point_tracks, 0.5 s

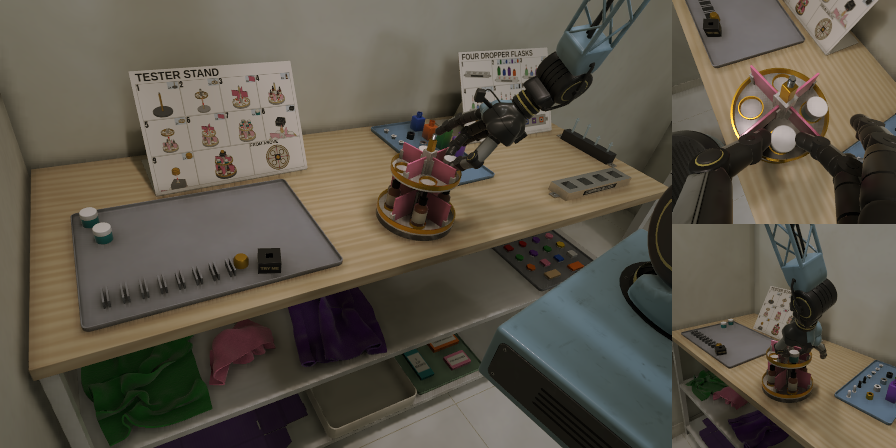R 280 -157 1090, -67 52 53, 7 -67 74, 29, tips 0 -28 175, 30 95 176, 0 24 177, -30 95 176. Camera 684, 10 -80 -60
0: (497.0, 124.4, 1.026)
1: (454.9, 162.6, 1.072)
2: (452.4, 150.9, 1.108)
3: (0.000, -0.028, 0.175)
4: (0.030, 0.095, 0.176)
5: (0.000, 0.024, 0.177)
6: (-0.030, 0.095, 0.176)

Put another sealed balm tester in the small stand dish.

0: (495.5, 128.0, 1.031)
1: (453.3, 164.0, 1.083)
2: (451.6, 155.8, 1.108)
3: (0.000, -0.013, 0.171)
5: (0.000, 0.004, 0.170)
